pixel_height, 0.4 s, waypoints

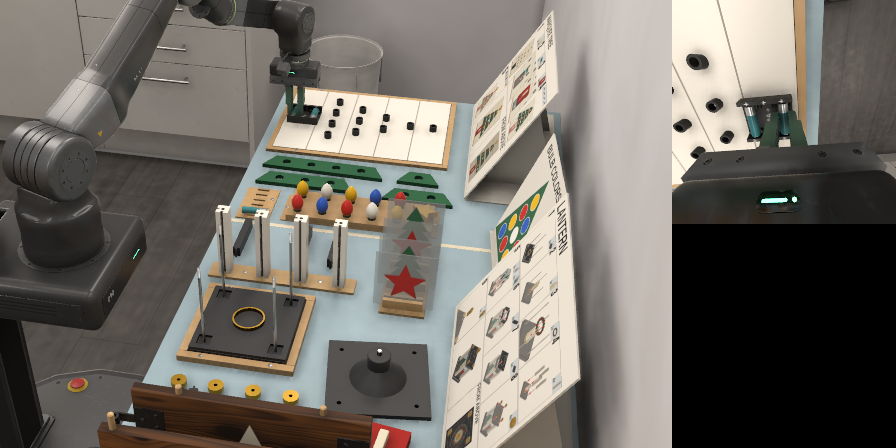R -73 1014 1919, 0 100 0, -98 0 18, 13. Base. Camera 1041, 1 57 82, 100 -2 0

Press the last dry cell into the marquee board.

R294107030500500500515 B500500500
